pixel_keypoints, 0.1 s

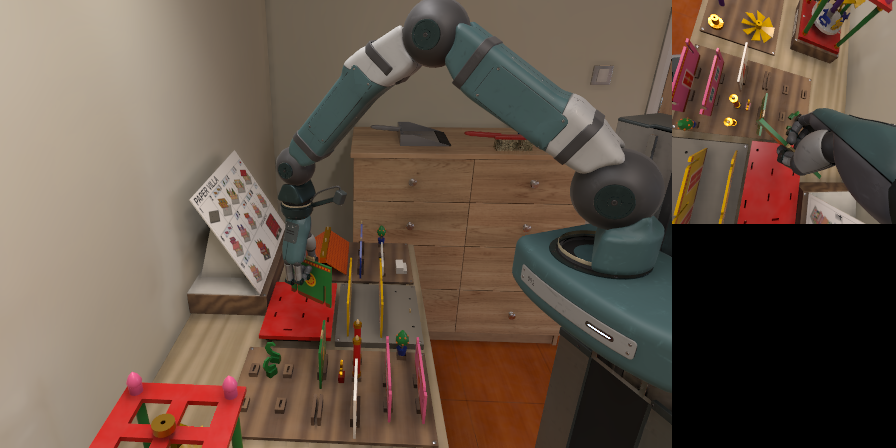R -46 92 1056, 36 52 78, -48 81 -33, 0, tips 19 57 116, 22 64 94, 5 67 98. Base. Camera 745, -1 -91 -42

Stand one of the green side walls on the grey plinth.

R475510522492544528489555526t502508494i500499501m500499501 B500500500
